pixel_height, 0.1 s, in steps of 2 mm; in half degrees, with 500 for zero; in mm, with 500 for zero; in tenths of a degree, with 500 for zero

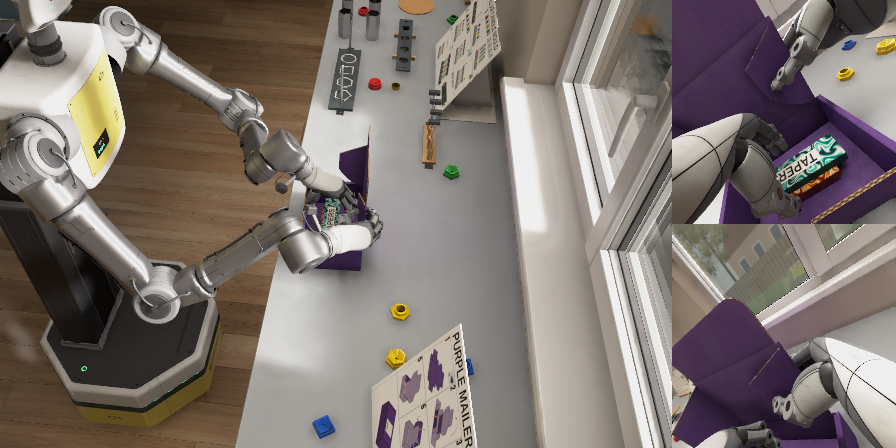R 82 1119 1044, 13 37 92, 99 2 -15, 13, tips 17 38 132, 25 67 134, 6 68 134, -11 73 131. L 8 1205 1117, 4 100 0, -100 4 6, 66, tips 12 -10 134, 25 -92 135, 7 -93 135, -11 -93 131. Base. Camera 2056, 1 74 67, 100 -2 0

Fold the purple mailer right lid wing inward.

R360213468502503510501t500501500i500500500m500502500r500502500 L325200453500500485501t500501500i500500500m500500500r500500500 B500500500
